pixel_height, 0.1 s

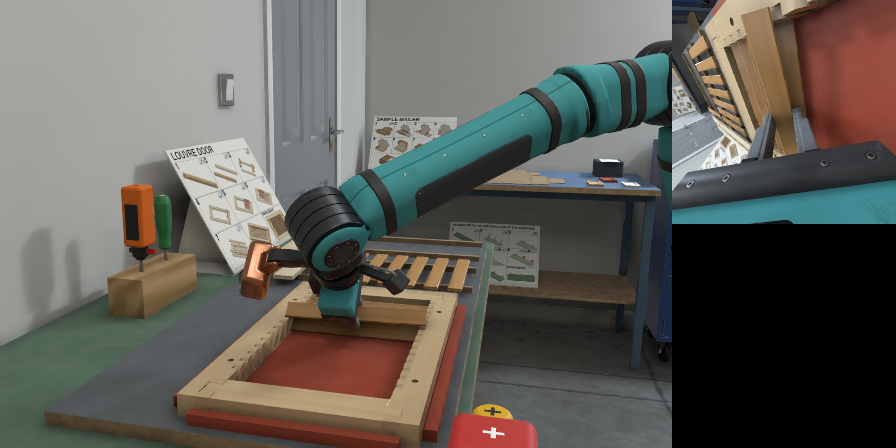R 27 326 938, 17 71 68, -16 70 -70, 25. Camera 387, 0 20 98, 100 0 0

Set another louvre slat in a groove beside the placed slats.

R351313058501503502475
